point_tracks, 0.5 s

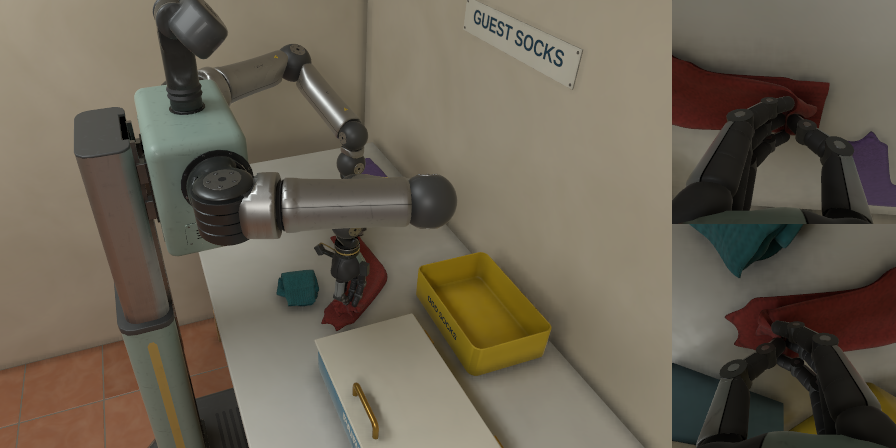R 29 185 1410, 2 81 58, 54 -50 68, 0, tips 0 -7 145, 23 -4 144, 0 9 149, -23 -4 144. L 41 30 1624, 1 81 58, -39 -53 75, 0, tips 0 12 145, 23 2 145, 0 -5 147, -23 2 145. Base. Camera 1017, -1 -81 -58
0: (346.4, 259.6, 1.340)
1: (344.5, 299.0, 1.404)
2: (348.7, 294.3, 1.417)
3: (0.000, -0.007, 0.145)
4: (0.023, -0.004, 0.144)
5: (0.000, 0.009, 0.149)
6: (-0.023, -0.004, 0.144)
10: (349.6, 198.3, 1.554)
11: (347.8, 231.4, 1.631)
12: (350.6, 235.1, 1.616)
13: (0.000, 0.012, 0.145)
14: (0.023, 0.002, 0.145)
15: (0.000, -0.005, 0.147)
16: (-0.023, 0.002, 0.145)
base: (0.000, 0.000, 0.000)

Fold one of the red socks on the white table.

0: (345.3, 260.3, 1.341)
1: (343.5, 299.6, 1.404)
2: (347.7, 294.9, 1.418)
3: (0.000, 0.001, 0.141)
5: (0.000, -0.003, 0.144)
6: (-0.023, -0.004, 0.145)
10: (348.7, 198.8, 1.556)
11: (346.9, 231.8, 1.633)
12: (349.7, 235.6, 1.618)
13: (0.000, 0.004, 0.141)
14: (0.023, 0.002, 0.144)
15: (0.000, 0.003, 0.144)
16: (-0.023, 0.001, 0.144)
